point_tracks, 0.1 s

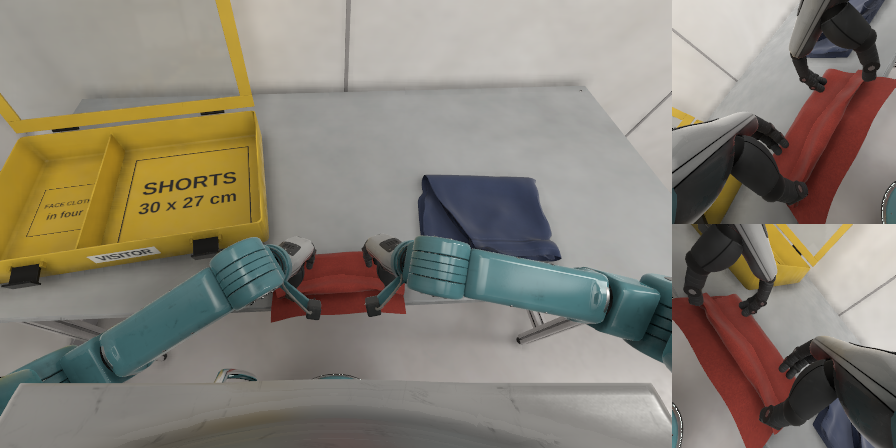R 83 100 581, 4 62 79, -33 -73 59, 56, tips 15 10 125, 21 82 126, 4 81 125. L -69 105 578, -3 62 79, -28 75 -60, 55, tips 15 -12 125, 21 -83 126, 4 -81 126. Base. Head 0 58. Camera 602, 0 -53 -85
0: (383.7, 239.1, 0.487)
1: (386.6, 292.1, 0.558)
2: (370.2, 259.0, 0.603)
3: (0.015, 0.010, 0.125)
4: (0.021, 0.082, 0.126)
5: (0.004, 0.081, 0.125)
10: (294.4, 242.4, 0.483)
11: (292.0, 295.4, 0.555)
12: (306.0, 261.7, 0.600)
13: (0.015, -0.012, 0.125)
14: (0.021, -0.083, 0.126)
15: (0.004, -0.081, 0.126)
base: (0.000, 0.000, 0.000)
head: (-0.001, 1.012)

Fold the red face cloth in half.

0: (381.8, 233.9, 0.493)
1: (382.2, 282.2, 0.572)
2: (370.3, 256.8, 0.606)
3: (0.015, 0.020, 0.125)
4: (0.021, 0.073, 0.126)
5: (0.004, 0.072, 0.125)
10: (295.6, 237.1, 0.490)
11: (295.3, 285.0, 0.569)
12: (305.2, 259.6, 0.603)
13: (0.015, -0.021, 0.125)
14: (0.021, -0.071, 0.126)
15: (0.004, -0.072, 0.126)
